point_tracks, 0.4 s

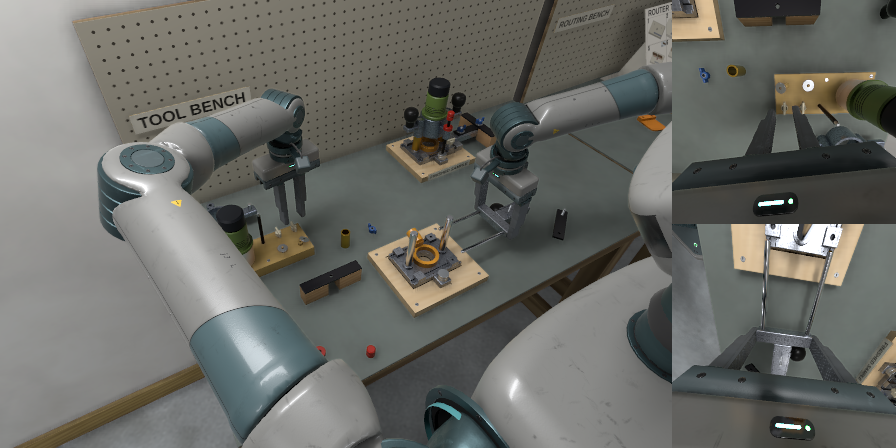R 365 -13 993, 15 63 76, -48 -62 61, 95. L -97 -22 975, 1 70 71, -81 42 -41, 32. Base. Camera 761, 0 -70 -71
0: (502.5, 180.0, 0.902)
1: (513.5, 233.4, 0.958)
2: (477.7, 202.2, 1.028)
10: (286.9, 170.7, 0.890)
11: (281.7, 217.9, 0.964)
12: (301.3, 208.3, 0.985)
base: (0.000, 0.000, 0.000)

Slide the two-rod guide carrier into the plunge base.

0: (500.3, 186.4, 0.913)
1: (509.4, 237.4, 0.972)
2: (477.3, 208.7, 1.036)
10: (286.9, 170.8, 0.889)
11: (281.7, 217.9, 0.964)
12: (301.3, 208.3, 0.985)
